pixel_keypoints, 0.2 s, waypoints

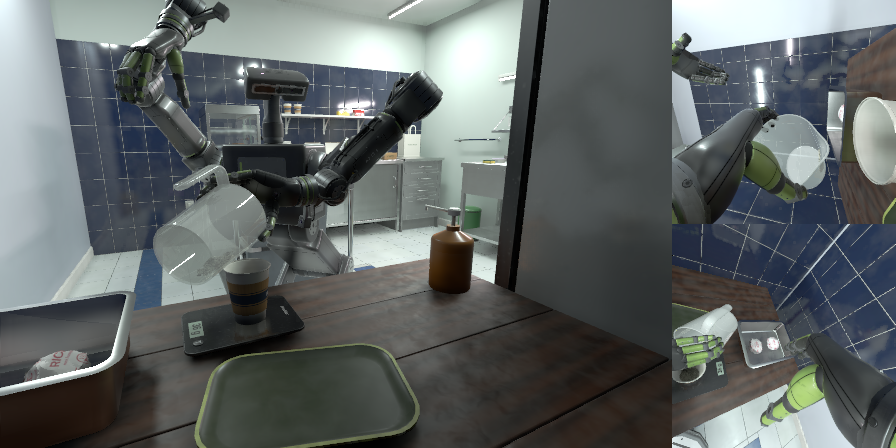R -333 -240 674, 0 97 23, -34 21 -92, 96, tips 15 -12 123, 21 106 124, 4 106 125, -13 107 122, -28 104 102. L -178 -6 614, -35 57 -74, 88 47 -6, 96, tips 16 10 122, 22 -118 116, 4 -115 120, -12 -111 119, -28 -109 99. Camera 1087, 0 -97 -22

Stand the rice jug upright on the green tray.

R320212501349318501302308501 L423421420427515461363475435t498466501i500524507m500521503r501506502l500499498
